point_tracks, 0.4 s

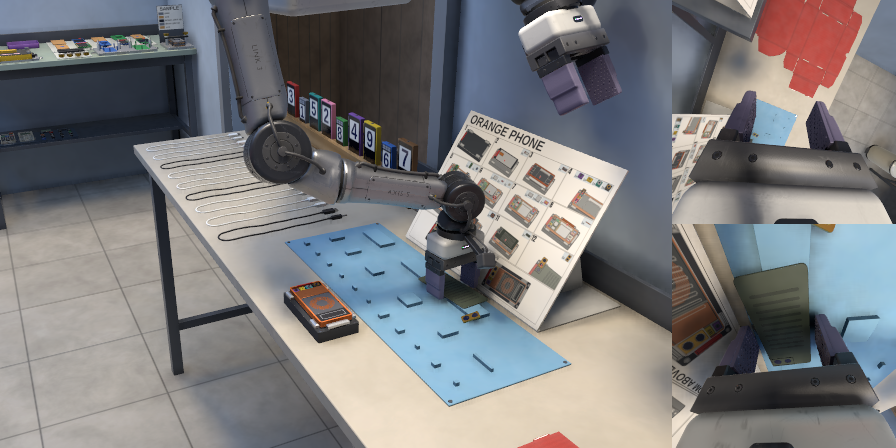R 214 110 1298, 0 91 41, -85 21 -48, 70. L 304 -156 854, 37 93 -5, -76 27 -59, 63. Base. Camera 645, 0 -91 -41
0: (455.9, 223.0, 1.249)
1: (469.9, 276.6, 1.320)
2: (432.1, 289.1, 1.276)
10: (548.3, 3.8, 0.861)
11: (567.1, 100.0, 0.830)
12: (605.1, 88.8, 0.879)
base: (0.000, 0.000, 0.000)

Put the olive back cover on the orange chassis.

0: (455.9, 222.2, 1.248)
1: (467.1, 276.8, 1.316)
2: (435.2, 287.4, 1.279)
